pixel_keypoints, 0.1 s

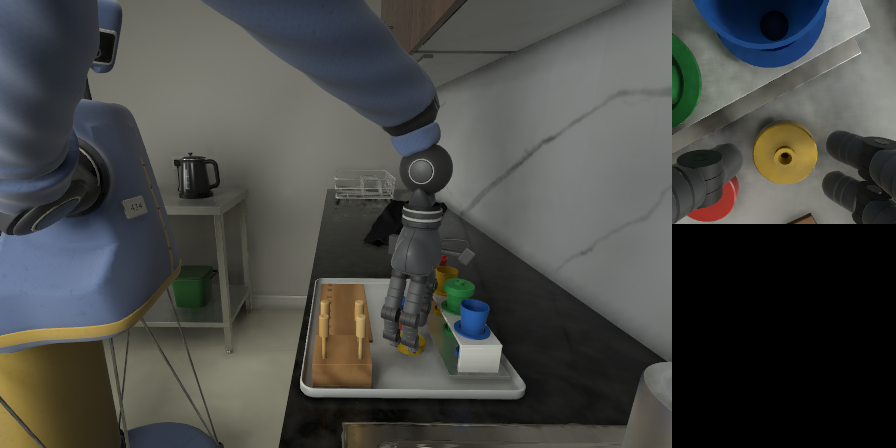R 130 172 584, -2 96 26, -53 21 -82, 55, tips 0 -40 177, 15 38 178, -15 38 178. Base. Camera 1219, 1 -97 -26

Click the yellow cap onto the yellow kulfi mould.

R580562507582644510566677504t500499500i500501500m500500500 B500500500
